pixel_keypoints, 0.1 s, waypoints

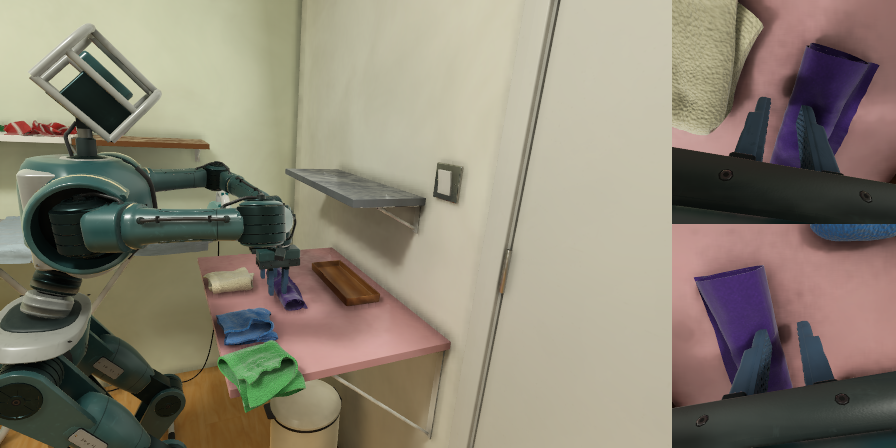R -161 181 1048, -6 97 25, -91 5 -41, 25. L -205 150 1158, -6 97 25, 92 -4 40, 26. Base. Camera 490, 7 -96 -26

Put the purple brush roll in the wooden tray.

R448536507456595508438598505 L438515506 B500499500
